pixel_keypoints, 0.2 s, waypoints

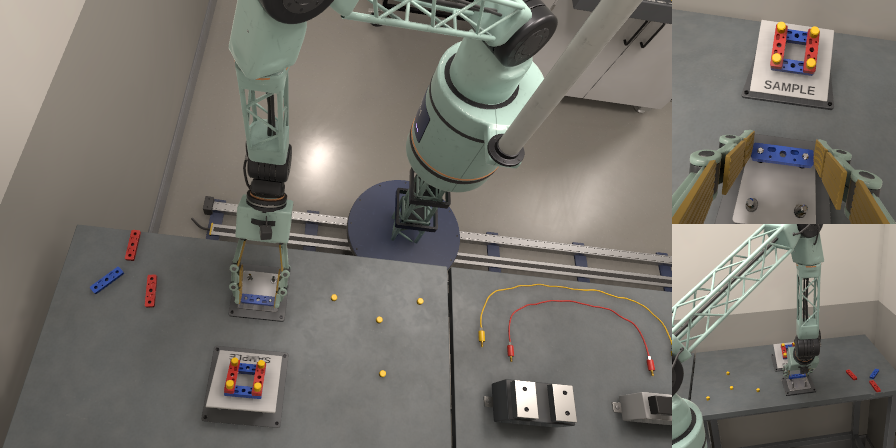R -189 171 1191, -14 91 39, -99 -12 -7, 81. Base. Camera 1226, 12 -42 -90

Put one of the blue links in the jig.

R426541509441608508403602509
